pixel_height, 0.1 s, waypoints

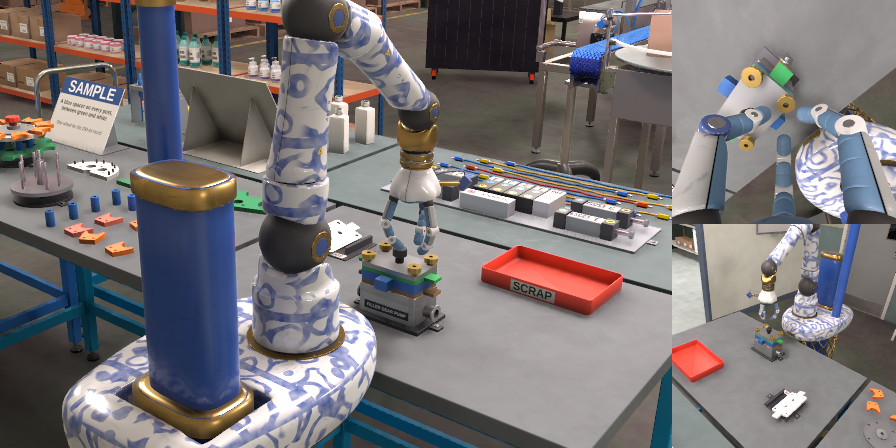R 148 606 1475, 0 100 0, -45 0 -89, 34, tips 0 -25 147, 22 12 146, -22 12 146. Base. Camera 784, 0 36 93, 100 -1 0

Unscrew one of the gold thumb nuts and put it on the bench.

R414252157500508501499t500500501i500500501m500500501 B501499500
